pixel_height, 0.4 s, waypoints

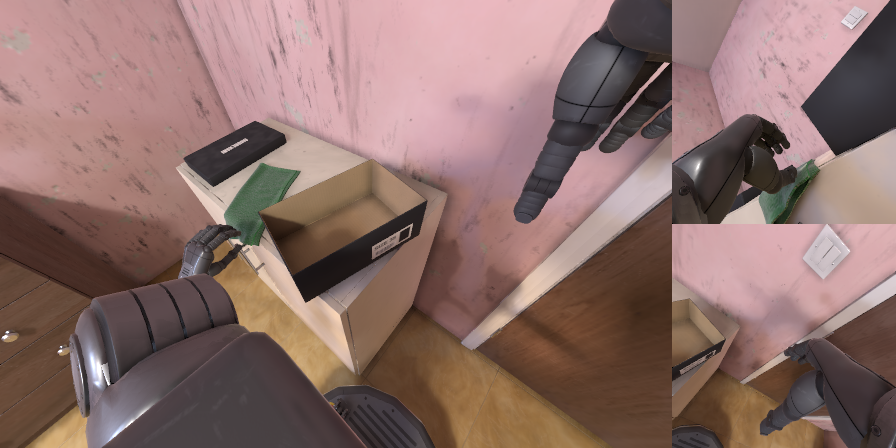R 166 140 167, 0 100 0, 68 0 73, 96, tips 15 -12 123, 21 106 124, 4 106 125, -13 107 122, -28 104 102. L -293 446 350, 45 35 82, -16 94 -30, 28, tips 15 -25 124, 21 -69 125, 4 -68 125, -12 -69 122, -28 -71 109. Camera 484, -8 76 65, 99 11 0

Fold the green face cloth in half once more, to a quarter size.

R553165344500500500500 L233242038500497500515t500507500i500492500m500492500r500492500l500492500
